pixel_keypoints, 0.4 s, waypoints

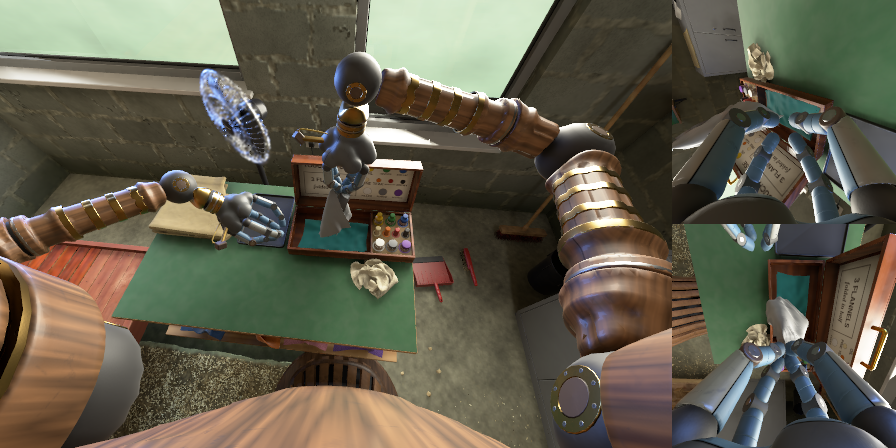R 16 -102 691, -8 52 85, 75 -53 40, 2, tips 0 -10 180, 13 1 181, 0 11 179, -11 2 180. L -184 18 804, 73 39 56, -53 84 10, 27, tips 0 24 178, 23 0 179, 0 -23 179, -23 0 179. Camera 1708, 0 -53 -85

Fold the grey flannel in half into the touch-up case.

R513384423505442436509437432t500527482i461499471m501466475r536497472 L401491492434525486443501483t500500500i501500500m500499500r499500500
